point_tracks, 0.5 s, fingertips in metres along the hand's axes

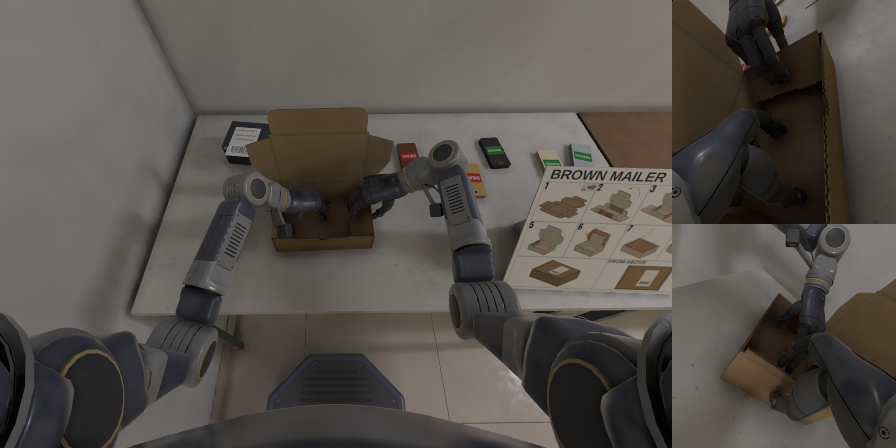R 76 -24 749, -24 50 83, -97 -9 -23, 34, tips 15 24 123, 23 75 125, 6 72 124, -10 41 63, -21 39 57. L -70 -4 777, 1 50 87, -85 45 -25, 80, tips 14 2 124, 24 -94 126, 6 -92 125, -10 -41 64, -21 -39 58. Base. Head 0 59. Camera 682, 0 -51 -86
0: (382.1, 184.9, 0.649)
1: (374.5, 214.7, 0.755)
2: (354.4, 212.6, 0.743)
3 thumb: (0.015, 0.024, 0.123)
4 index: (0.023, 0.075, 0.125)
5 middle: (0.006, 0.072, 0.124)
6 ring: (-0.010, 0.041, 0.063)
7 little: (-0.021, 0.039, 0.057)
10: (304.0, 195.3, 0.673)
11: (291.7, 230.3, 0.765)
12: (324.8, 213.2, 0.790)
13 thumb: (0.014, 0.002, 0.124)
14 index: (0.024, -0.094, 0.126)
15 middle: (0.006, -0.092, 0.125)
16 ring: (-0.010, -0.041, 0.064)
17 little: (-0.021, -0.039, 0.058)
base: (0.000, 0.000, 0.000)
head: (-0.001, 1.033)

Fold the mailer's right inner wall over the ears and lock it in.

0: (377.7, 185.7, 0.653)
1: (374.5, 215.0, 0.758)
2: (357.1, 214.3, 0.752)
3 thumb: (0.015, 0.029, 0.123)
4 index: (0.023, 0.071, 0.125)
5 middle: (0.006, 0.068, 0.124)
7 little: (-0.021, 0.039, 0.056)
10: (303.9, 199.0, 0.682)
11: (292.2, 233.3, 0.773)
12: (324.6, 216.6, 0.798)
13 thumb: (0.015, 0.000, 0.125)
15 middle: (0.006, -0.094, 0.125)
16 ring: (-0.010, -0.041, 0.063)
17 little: (-0.021, -0.039, 0.057)
head: (0.000, 1.033)
